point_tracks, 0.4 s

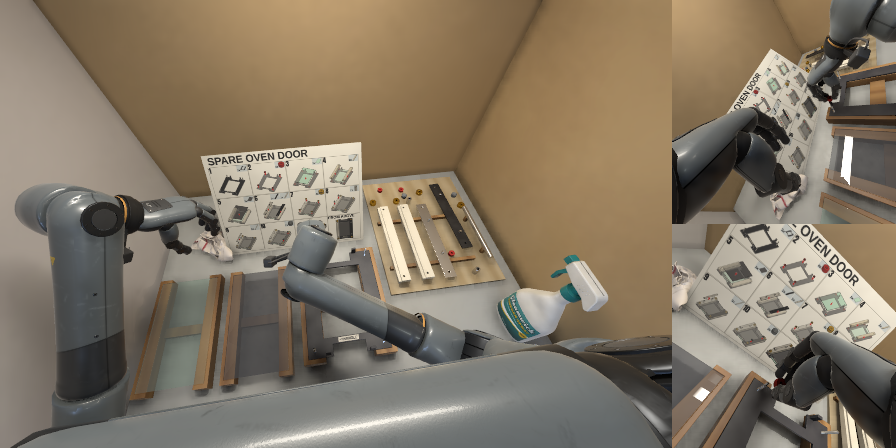R -71 69 679, 0 57 82, -14 -82 56, 10, tips 16 32 124, 25 59 125, 6 58 125, -13 41 60. L -295 31 549, 0 57 82, -60 66 -45, 45, tips 17 -16 124, 26 -78 124, 6 -78 124, -15 -78 121. Base. Camera 675, 0 -57 -82
0: (303.7, 223.4, 0.580)
1: (308.8, 253.9, 0.671)
2: (307.9, 244.0, 0.688)
3: (0.016, 0.032, 0.124)
4: (0.025, 0.059, 0.125)
5: (0.006, 0.058, 0.125)
6: (-0.013, 0.041, 0.060)
10: (167.1, 202.0, 0.450)
11: (184.4, 248.2, 0.534)
12: (210.0, 227.4, 0.564)
13: (0.017, -0.016, 0.124)
14: (0.026, -0.078, 0.124)
15: (0.006, -0.078, 0.124)
16: (-0.015, -0.078, 0.121)
base: (0.000, 0.000, 0.000)

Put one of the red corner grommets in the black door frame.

0: (302.6, 223.8, 0.582)
1: (307.6, 252.5, 0.675)
2: (307.1, 246.0, 0.687)
3: (0.017, 0.040, 0.122)
4: (0.025, 0.056, 0.124)
5: (0.006, 0.055, 0.123)
10: (167.2, 202.0, 0.450)
11: (184.5, 248.1, 0.534)
12: (210.1, 227.4, 0.564)
15: (0.006, -0.077, 0.124)
